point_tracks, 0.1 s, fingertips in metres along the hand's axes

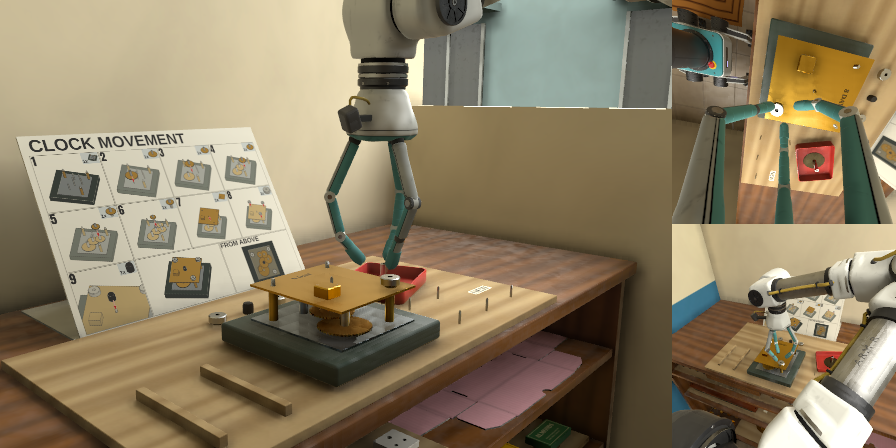R 55 39 792, 0 98 19, -50 -17 85, 34, tips 0 -23 199, 21 11 199, -20 12 199. Base. Camera 320, 0 -98 -20
0: (380.5, 158.0, 0.768)
1: (391.5, 259.2, 0.769)
2: (367.2, 250.0, 0.815)
3 thumb: (0.000, -0.023, 0.199)
4 index: (0.021, 0.011, 0.199)
5 middle: (-0.020, 0.012, 0.199)
base: (0.000, 0.000, 0.000)

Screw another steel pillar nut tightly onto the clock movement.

0: (335.7, 153.0, 0.785)
1: (352.3, 250.9, 0.791)
2: (319.5, 244.6, 0.825)
4 index: (0.021, 0.012, 0.199)
